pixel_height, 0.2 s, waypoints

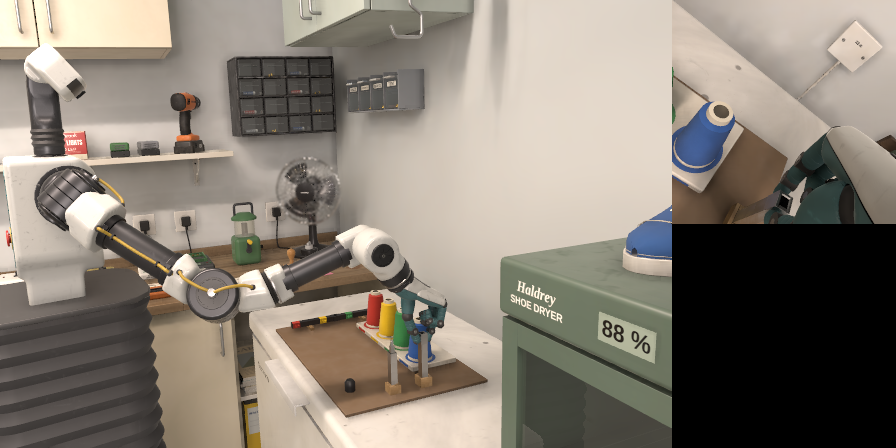R 156 440 1070, 0 100 0, 93 0 37, 2, tips 15 34 124, 16 59 126, 7 44 69, -10 40 61, -21 39 55. Base. Camera 545, -1 19 98, 100 4 0

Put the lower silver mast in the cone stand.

R421314149500500500498t501513496i502487496m500500497r500500497l501501499 B500500500
